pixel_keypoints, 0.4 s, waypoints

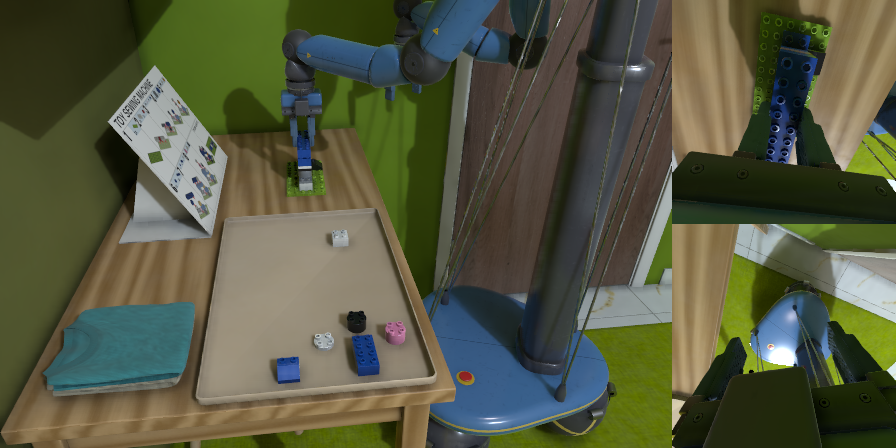R 189 -370 1426, 2 86 51, 78 -33 53, 94. L -81 -207 1263, 1 86 51, 100 -5 7, 30. Base. Camera 574, -2 -86 -51

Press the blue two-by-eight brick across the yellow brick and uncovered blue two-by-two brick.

R568236500 L464313507471382506462384507 B500500500
